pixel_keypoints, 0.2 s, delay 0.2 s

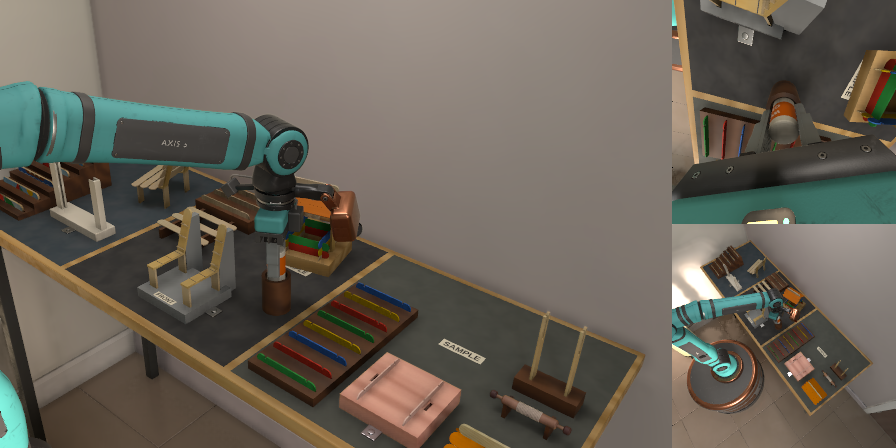R -105 71 1196, -4 88 48, 14 -47 87, 31. Camera 735, 4 -88 -48

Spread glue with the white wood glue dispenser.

R436428476434532480441512477
